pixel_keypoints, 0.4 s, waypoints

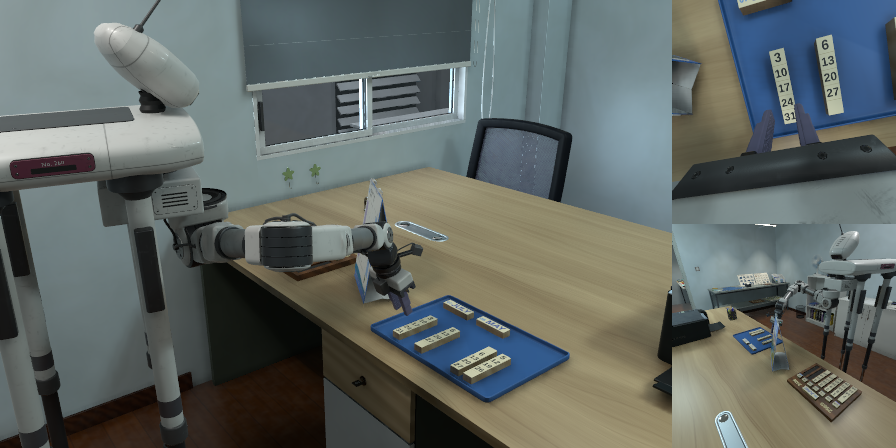R 165 207 1557, 32 80 51, 57 26 -78, 29. Base. Camera 1558, -3 -94 -34

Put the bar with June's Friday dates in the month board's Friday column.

R602598431610646437625657435 B500500500
